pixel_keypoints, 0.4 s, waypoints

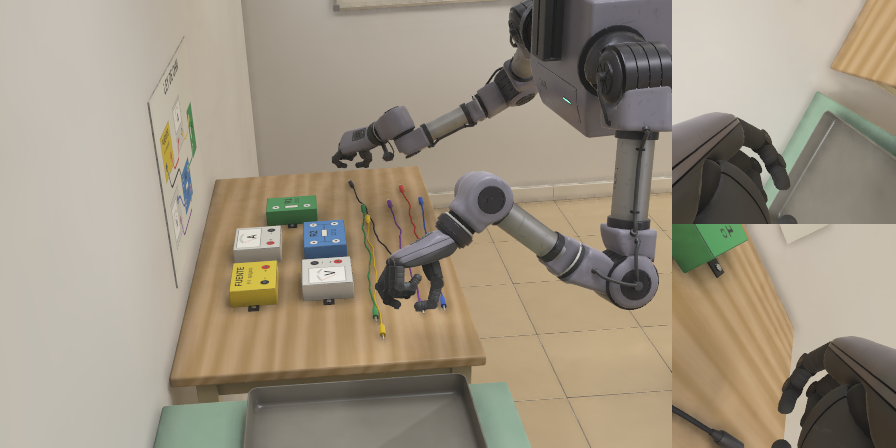R 42 -159 2354, -5 54 84, -99 -13 2, 10, tips 15 29 109, 22 64 109, 5 44 75, -11 40 67, -27 38 60. L 114 141 1362, -10 100 1, 99 10 -7, 10, tips 16 -29 108, 22 -64 110, 5 -44 74, -11 -40 66, -27 -38 60. Base. Camera 918, -6 -90 -42

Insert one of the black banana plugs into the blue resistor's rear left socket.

R521421509521442516509439514t500500500i500500499m500500499r500501500l500500500 L577518500t500500499i500501500m500500500r500500500l500500500 B500500500
